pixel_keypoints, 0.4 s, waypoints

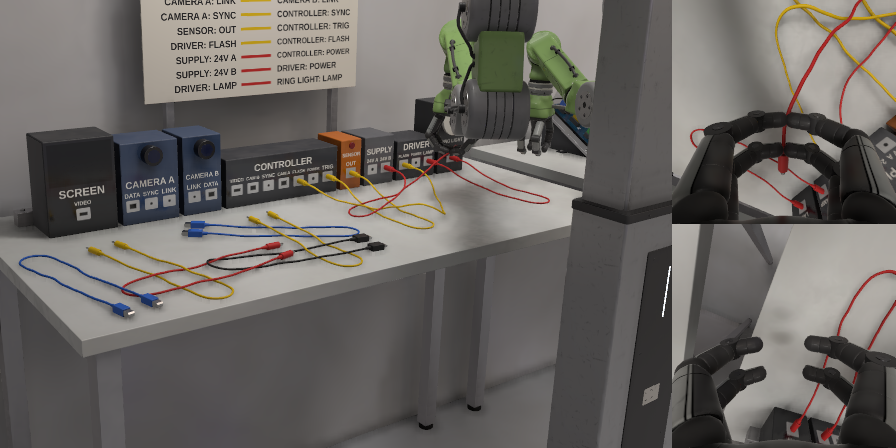R 488 -173 2154, -3 95 30, -48 25 -84, 40, tips 18 -28 131, 18 28 130, -18 28 131, -18 -28 131. L 260 -155 1958, -3 96 29, -95 -12 30, 0, tips 18 8 131, 18 -5 131, -18 -8 130, -18 8 130. Base. Camera 551, 2 -95 -30

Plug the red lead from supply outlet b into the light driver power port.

R700322500699391501692397498t500500500i500500500m500500500r500500500 L611324545604400542612399548t500489492i500517488m500515490r500486490 B500500500
